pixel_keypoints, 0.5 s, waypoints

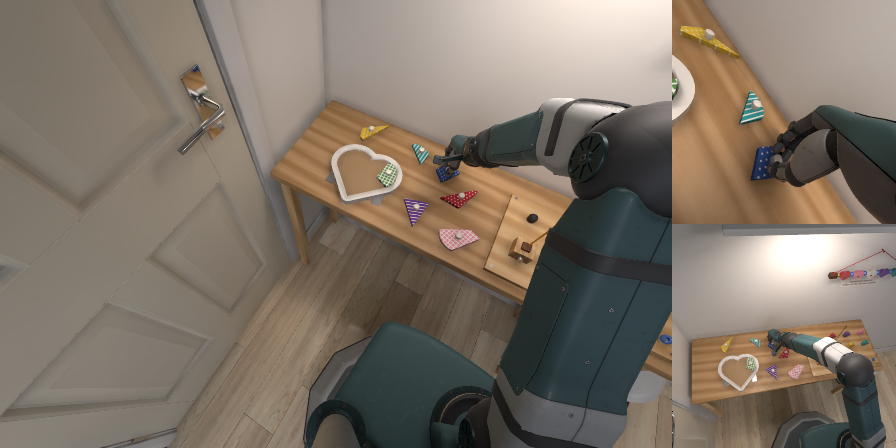R 305 -151 826, 0 46 89, 19 -87 46, 11, tips 16 34 124, 24 61 125, 7 58 126. Camera 689, 0 -46 -89

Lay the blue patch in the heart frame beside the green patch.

R630357472613412478613402474t499499500i500492500m500499500
